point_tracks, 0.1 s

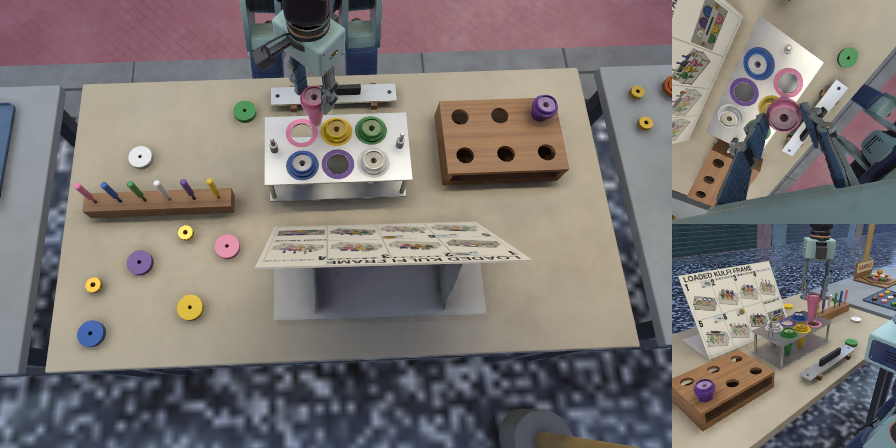R -39 -234 919, 0 31 95, -77 -61 20, 50. Base. Camera 1022, 1 -32 -95
0: (309.5, 49.7, 0.805)
1: (328.0, 103.3, 0.912)
2: (298.1, 81.3, 0.926)
base: (0.000, 0.000, 0.000)

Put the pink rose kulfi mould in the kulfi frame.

0: (295.3, 53.5, 0.803)
1: (313.3, 106.0, 0.910)
2: (287.2, 85.7, 0.923)
